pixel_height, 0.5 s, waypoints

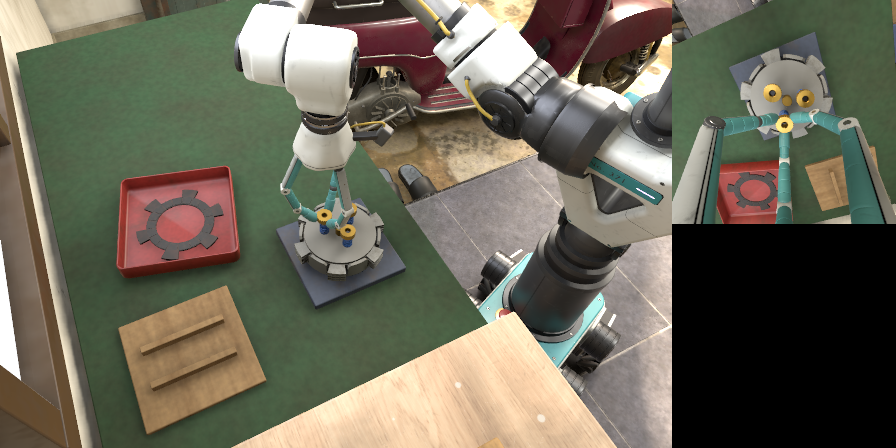R -7 680 514, 0 100 -1, -41 -1 -91, 17, tips 0 -15 198, 14 8 199, -13 8 198. Camera 787, 1 81 59, 100 -2 0

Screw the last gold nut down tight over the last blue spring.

R323215105501525500485t500514496i476488490m521487491
